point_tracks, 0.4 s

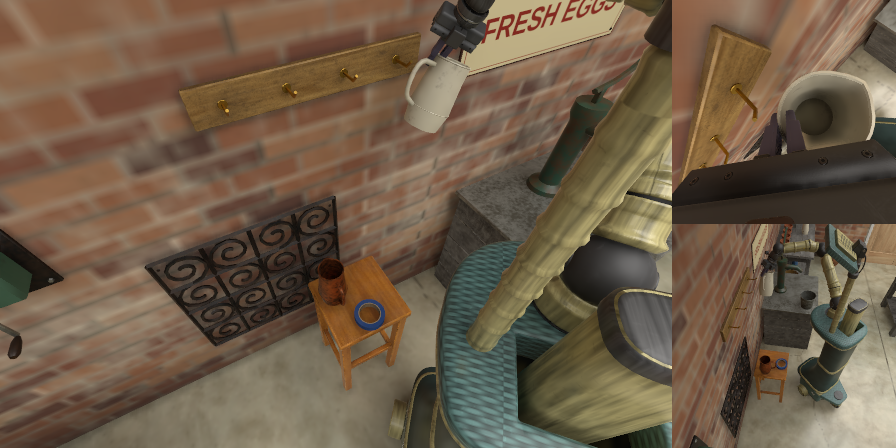R 245 -410 796, -31 32 90, 91 39 17, 8. Camera 1706, -5 -66 -75
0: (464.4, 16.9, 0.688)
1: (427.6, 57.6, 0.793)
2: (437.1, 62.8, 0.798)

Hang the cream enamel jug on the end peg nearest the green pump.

0: (467.1, 1.8, 0.674)
1: (432.0, 46.0, 0.782)
2: (438.9, 49.8, 0.784)
